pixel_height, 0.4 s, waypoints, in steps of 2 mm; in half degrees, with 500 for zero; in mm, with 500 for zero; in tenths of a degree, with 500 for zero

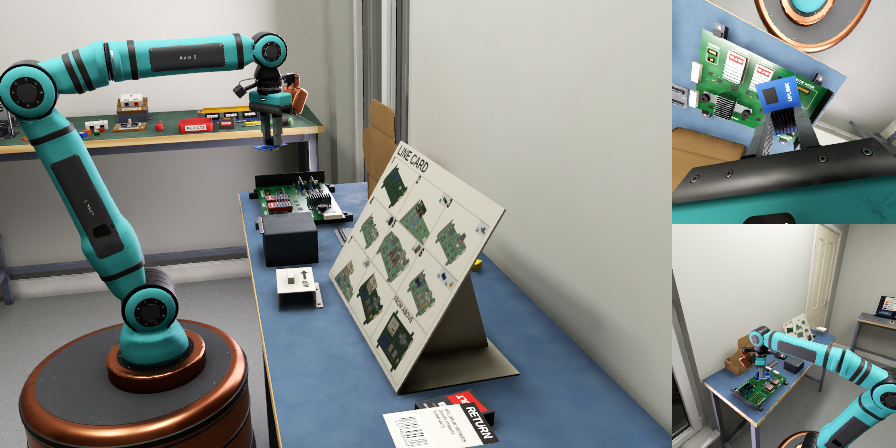R -172 388 1676, -1 100 -1, -75 0 67, 29. Base. Camera 1422, -1 35 94, 100 2 0

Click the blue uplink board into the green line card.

R271139517500500500471 B491528500
